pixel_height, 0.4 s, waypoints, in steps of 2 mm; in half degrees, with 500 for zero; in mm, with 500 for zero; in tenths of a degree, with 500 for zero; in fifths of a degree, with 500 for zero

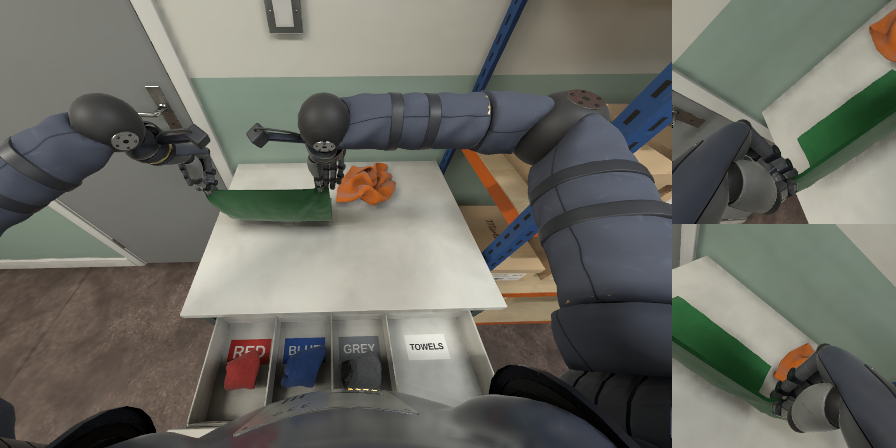R -36 358 393, 0 100 -6, -4 6 100, 0, tips 14 42 124, 22 53 126, 3 50 126, -13 47 122, -28 49 109. L -292 358 387, -1 100 -6, -2 -6 -100, 0, tips 15 -38 124, 21 -50 126, 4 -50 125, -13 -47 121, -28 -49 110. Base. Head -5 52. Camera 1353, 0 79 62, 100 0 0

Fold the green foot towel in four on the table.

R320199489499500500500t505536480i496476488m502488494r500500500l500500500 L208201489499500500500t505464481i497523488m501509495r500500500l500499500 B500500500 E500500
